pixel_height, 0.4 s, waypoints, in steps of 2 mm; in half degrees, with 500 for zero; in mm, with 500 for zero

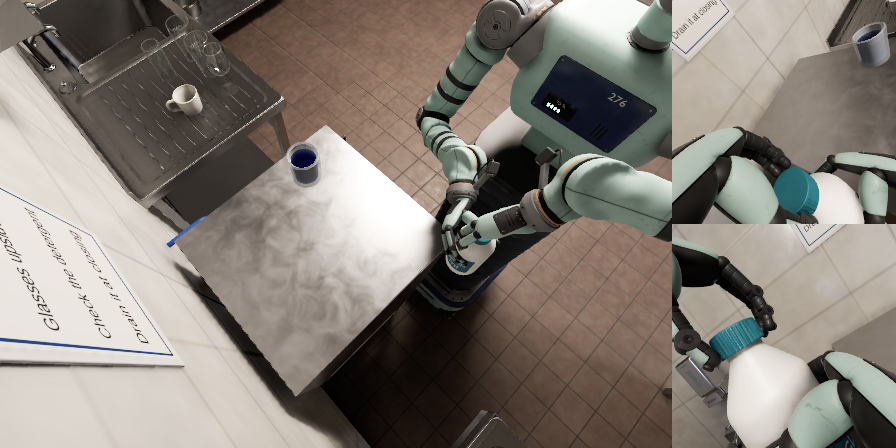R 247 675 218, 46 13 -88, -89 -1 -46, 62, tips 16 -9 103, 14 68 106, 2 64 109. L 234 600 227, 4 99 10, 95 -7 29, 49, tips 13 -8 104, 18 -70 105, 3 -70 105. Camera 1891, -4 92 39, 100 4 0

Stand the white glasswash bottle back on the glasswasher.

R472252608500500500485t498533502i502466491m502477492 L495228669500500500511t500505500i500494500m500494500
